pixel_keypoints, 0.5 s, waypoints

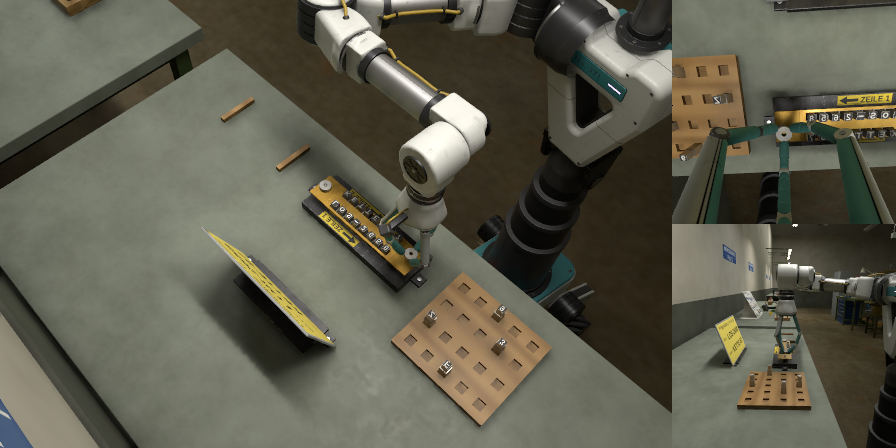R 139 54 1157, 0 52 85, -18 -84 51, 21, tips 0 -17 199, 15 8 199, -15 9 199. Base. Camera 1090, 0 -52 -85

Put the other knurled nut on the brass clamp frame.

R581493503575552506572534500t500505498i489496496m510495497 B500500500
